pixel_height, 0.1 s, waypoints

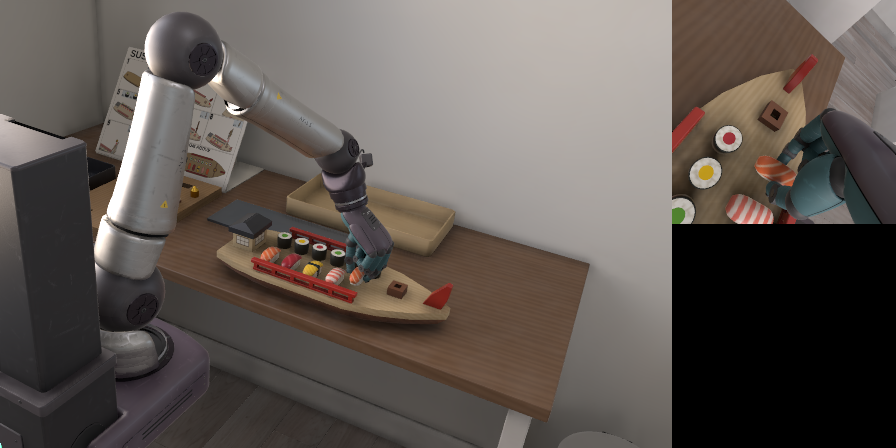R 109 635 1049, -19 98 8, 88 21 -42, 9, tips 15 29 124, 15 63 125, 7 44 68, -10 41 61, -21 40 55. Base. Camera 721, 5 46 89, 100 -10 0

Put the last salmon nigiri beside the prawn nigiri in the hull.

R359274078501499500491t500506499i500495499m500500500r500500500l500500500 B500500500
